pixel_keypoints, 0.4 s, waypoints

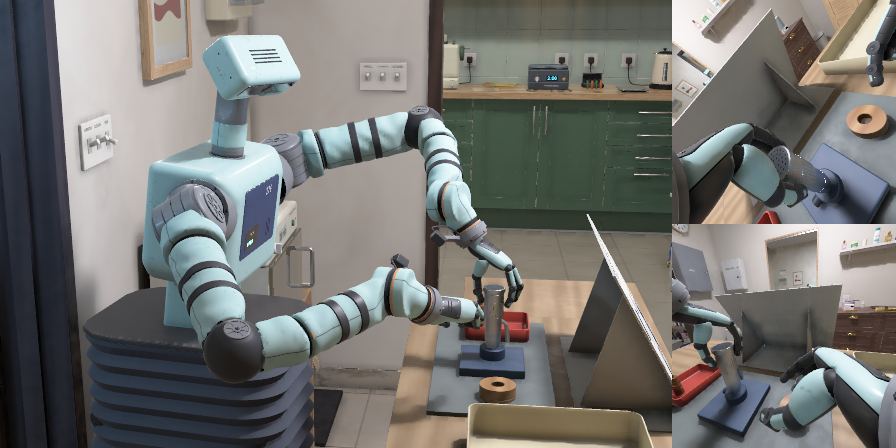R 218 173 1706, 18 44 88, 98 -1 -19, 25, tips 13 13 104, 12 65 105, 5 37 62. L 296 141 1835, -1 97 24, -94 -9 34, 38, tips 13 -14 104, 18 -65 106, 3 -65 105. Camera 729, -1 -97 -24

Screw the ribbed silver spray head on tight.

R619609499609647500638647499t500501500i500501500m500500499 L659518499644613489669608510t500500500i500500500m500500500
